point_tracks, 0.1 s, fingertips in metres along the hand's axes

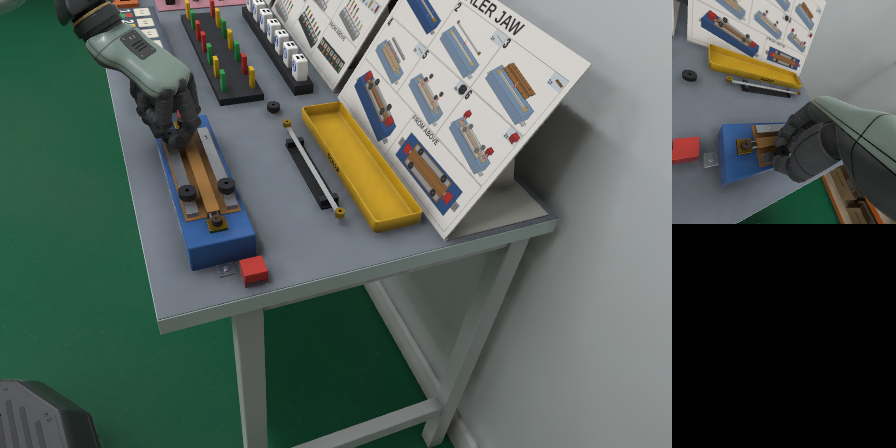R -256 -142 842, -7 74 67, 94 28 -21, 13, tips 20 41 148, 30 72 149, 8 74 149, -13 50 69. Base. Camera 1361, 7 -73 -68
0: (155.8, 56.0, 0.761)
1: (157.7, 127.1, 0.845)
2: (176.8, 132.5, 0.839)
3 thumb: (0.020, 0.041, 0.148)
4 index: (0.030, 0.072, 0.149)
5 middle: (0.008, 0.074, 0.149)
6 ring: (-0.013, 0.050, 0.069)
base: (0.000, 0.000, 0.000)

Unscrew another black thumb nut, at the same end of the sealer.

0: (155.2, 56.6, 0.760)
1: (160.6, 129.6, 0.841)
2: (173.8, 130.8, 0.841)
3 thumb: (0.021, 0.058, 0.142)
4 index: (0.029, 0.064, 0.146)
5 middle: (0.008, 0.067, 0.146)
6 ring: (-0.013, 0.051, 0.068)
